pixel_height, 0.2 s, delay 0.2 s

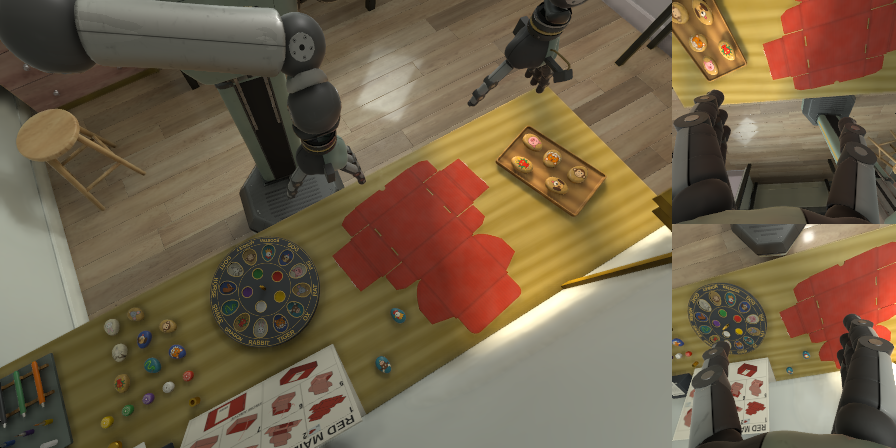R -46 619 318, 0 100 0, 94 0 34, 126, tips 0 -75 145, 23 74 147, 0 74 147, -23 74 147. L 347 589 517, 0 100 0, -94 0 -34, 126, tips 0 76 145, 23 -74 147, 0 -74 147, -23 -74 147. Base. Camera 976, -3 94 34, 100 4 0

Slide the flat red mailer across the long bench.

R324180358500500500500 L505088388500500500500 B480602539
